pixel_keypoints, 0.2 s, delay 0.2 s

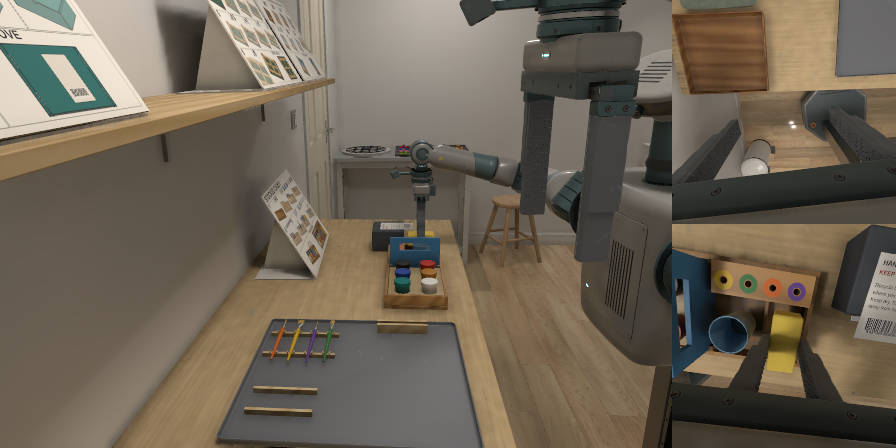R 275 25 1654, 4 96 29, 12 -29 95, 41. L 211 -2 485, 4 95 30, 2 -30 95, 128. Base. Camera 627, -4 -95 -30

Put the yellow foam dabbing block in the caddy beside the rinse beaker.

R583460502583517506583510500 L732302500 B500500500
